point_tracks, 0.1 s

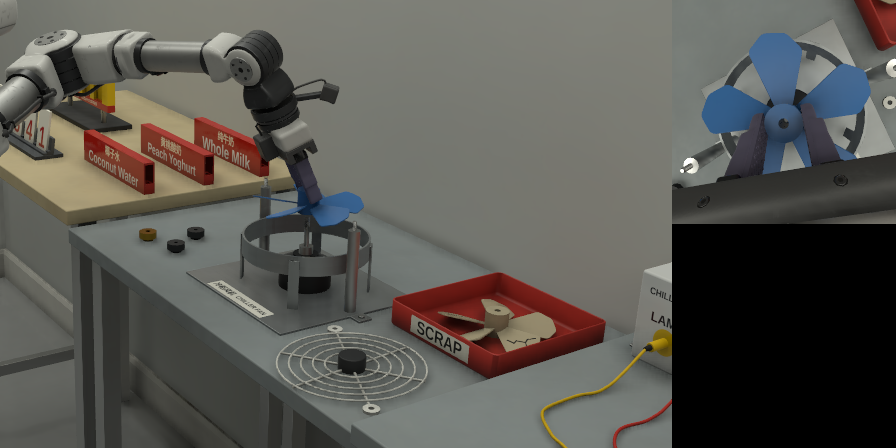R -42 -51 1699, 34 83 45, 38 32 -87, 33. Camera 667, 5 -94 -33
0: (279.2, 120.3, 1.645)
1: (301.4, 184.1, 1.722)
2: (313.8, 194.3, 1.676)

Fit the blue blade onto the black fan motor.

0: (278.3, 125.9, 1.648)
1: (301.8, 190.3, 1.720)
2: (311.6, 198.5, 1.683)
